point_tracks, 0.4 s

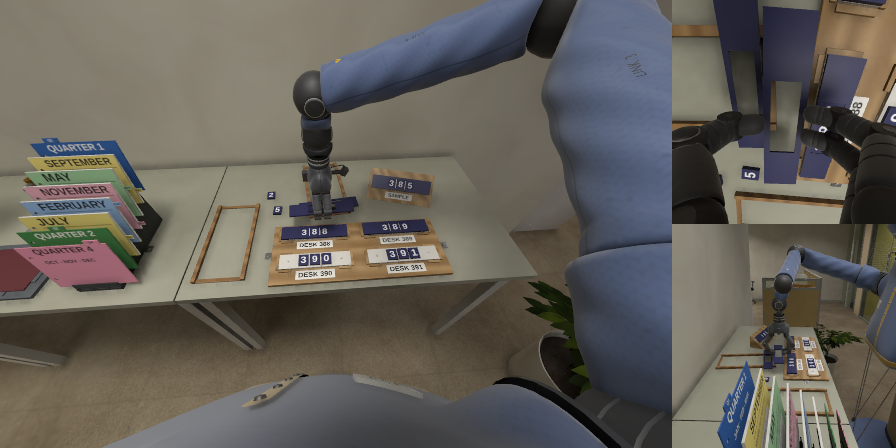R -49 -55 756, -1 64 77, 12 77 -63, 40, tips 0 -32 159, 15 31 160, -15 31 160. Base. Head 1 50. Camera 606, 0 -64 -76
0: (318.9, 178.7, 0.664)
1: (319.9, 200.5, 0.775)
2: (321.3, 213.3, 0.737)
3: (0.000, -0.032, 0.159)
4: (0.015, 0.031, 0.160)
5: (-0.015, 0.031, 0.160)
base: (0.000, 0.000, 0.000)
head: (0.011, 0.866)

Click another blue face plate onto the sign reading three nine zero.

0: (314.7, 204.5, 0.602)
1: (317.1, 226.3, 0.709)
2: (317.6, 237.8, 0.679)
3: (0.000, -0.024, 0.156)
4: (0.015, 0.025, 0.158)
5: (-0.015, 0.025, 0.158)
